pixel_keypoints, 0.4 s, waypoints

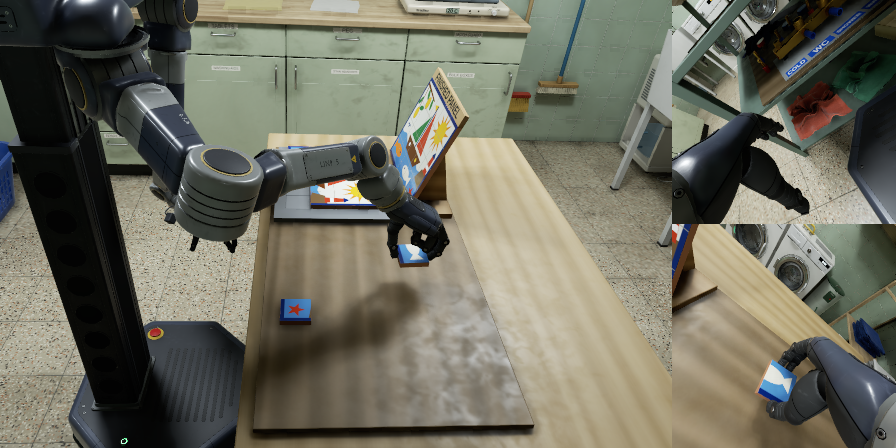R 144 51 1028, -4 81 59, 100 -2 9, 51, tips 15 14 125, 24 79 125, 7 79 125, -10 42 56, -22 42 51. L -368 72 1632, -5 81 59, -100 -1 -7, 96, tips 15 12 123, 21 -106 124, 4 -106 125, -13 -107 122, -28 -104 102. Base. Camera 1541, 5 -81 -59

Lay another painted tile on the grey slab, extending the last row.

R522406594504482589531482587t501512499i499494499m500494499r500500500l500500501 L373486500 B500500500
